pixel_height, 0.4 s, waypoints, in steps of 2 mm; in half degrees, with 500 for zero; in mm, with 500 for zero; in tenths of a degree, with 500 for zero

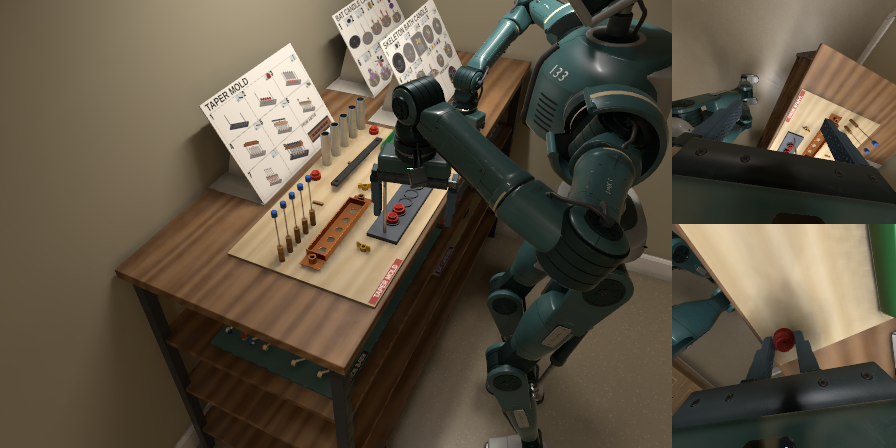R 312 854 1329, 0 100 0, -72 0 69, 29. L 99 584 712, 0 100 0, -95 0 30, 110. Base. Camera 1742, -4 65 76, 100 5 0

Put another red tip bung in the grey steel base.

R451114514500500500489 B500500500
